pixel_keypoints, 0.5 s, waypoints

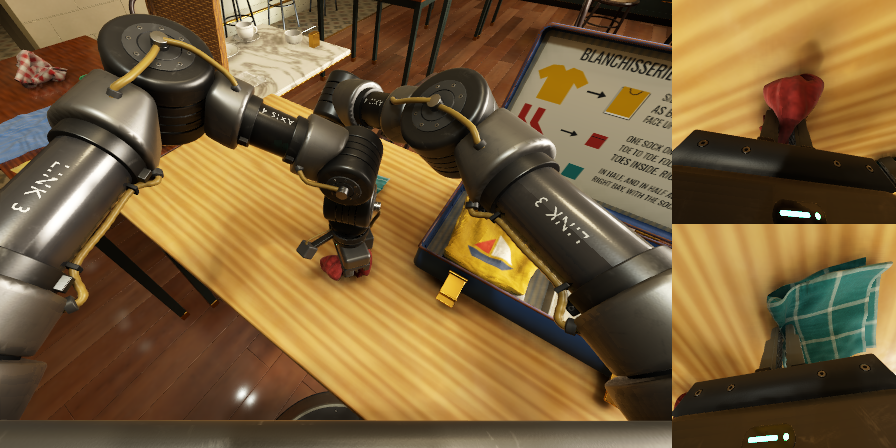R 30 -80 750, 0 61 79, 60 -63 49, 7. L 23 93 615, 0 62 79, -28 -75 59, 13. Base. Head 0 52. Camera 556, 0 -62 -79

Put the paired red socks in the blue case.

R514381469511444475515437470 L513499460508545464512560469 B500500500 E503501
